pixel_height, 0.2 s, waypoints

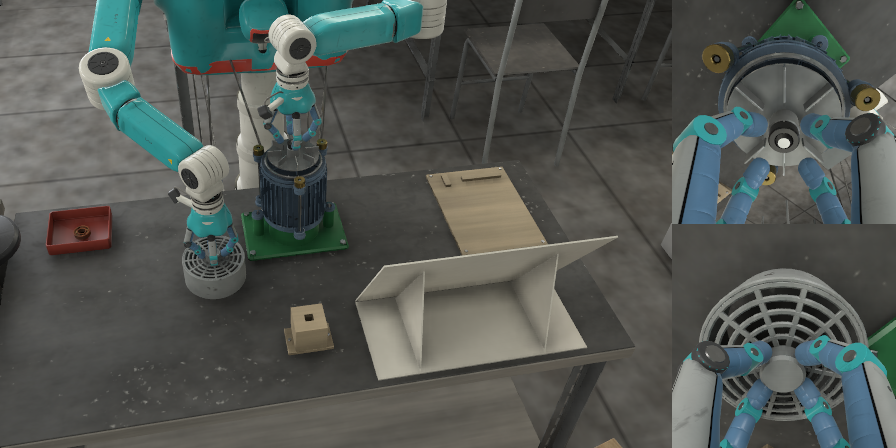R -210 1038 1009, 0 100 0, 98 0 19, 27, tips 0 -21 123, 20 0 122, 0 20 123, -21 0 123. L -55 854 1155, 0 100 0, -98 0 -21, 36, tips 0 25 123, 25 0 123, 0 -25 123, -25 0 123. Base. Camera 1118, 2 69 73, 100 -4 0

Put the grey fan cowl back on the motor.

R208218171500500500485t500510496i488500495m500485494r513500495 L308108324500500500524t500512500i512500500m500488500r488500500
